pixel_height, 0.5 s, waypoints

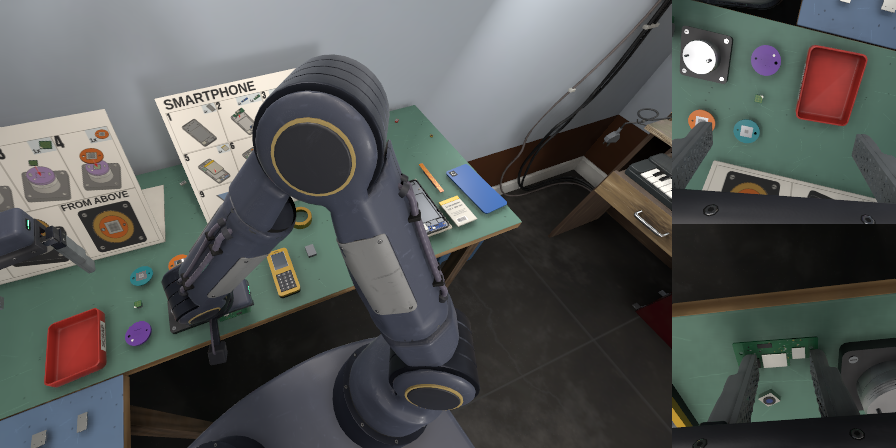R -216 623 234, -10 96 26, -94 0 -35, 40. L -430 426 197, 0 100 0, -87 0 -50, 110. Base. Camera 638, 0 82 58, 100 0 0

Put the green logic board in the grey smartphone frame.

R229306014500499500488 L041281212500500500500
